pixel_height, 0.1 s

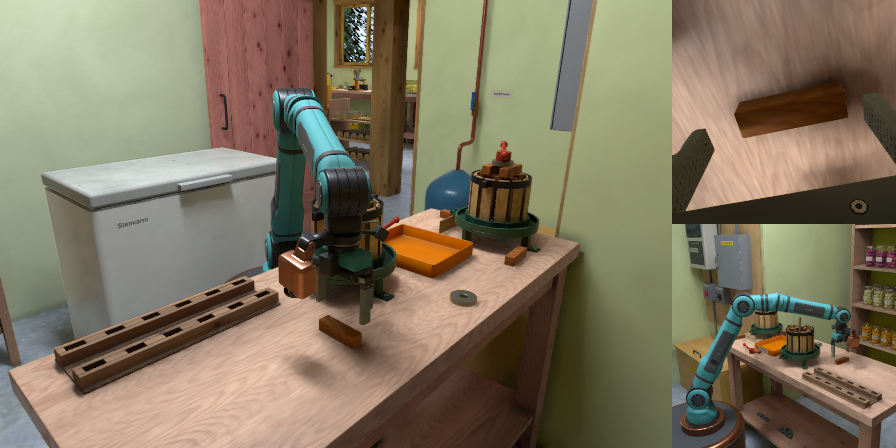R 13 435 803, -1 100 0, 69 1 -72, 110. Base. Camera 500, 0 32 95, 100 0 0

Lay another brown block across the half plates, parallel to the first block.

R342307060500501499500 B500500500
